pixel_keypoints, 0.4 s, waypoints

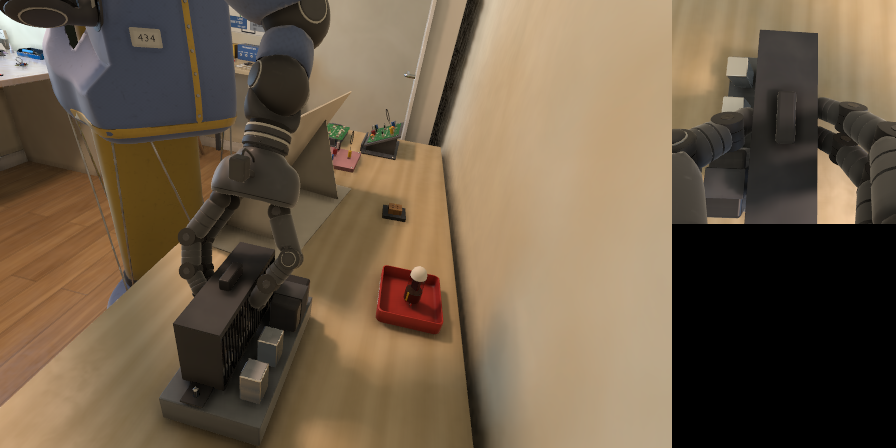R -130 79 458, -22 98 -2, -97 -21 13, 48, tips 0 -35 176, 15 35 178, -15 36 178. Camera 1251, 12 -84 -52

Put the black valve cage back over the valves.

R418457499418600505378586501t500519495i500484497m500485497
